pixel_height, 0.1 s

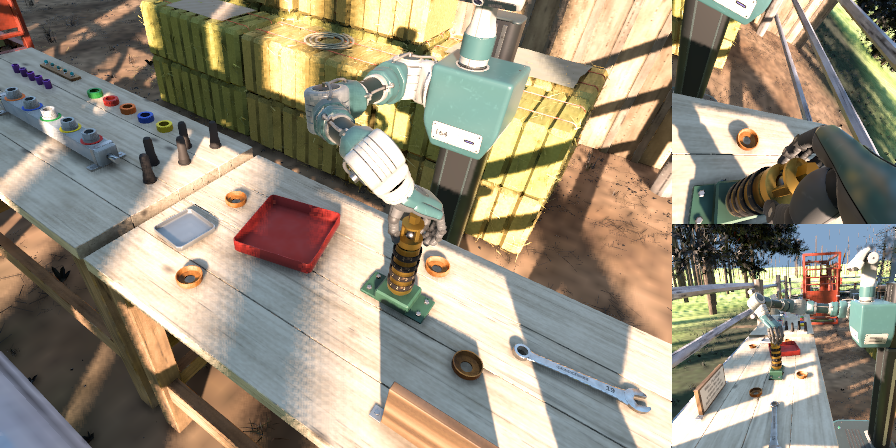R 169 548 617, 0 100 -1, 93 0 37, 40, tips 16 20 124, 21 75 125, 4 75 125, -12 69 122, -28 71 109. Base. Camera 731, 3 65 76, 100 -5 0

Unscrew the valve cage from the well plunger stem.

R409234182501467500485t499517496i499490498m501493498r500501500l500500500 B500500500
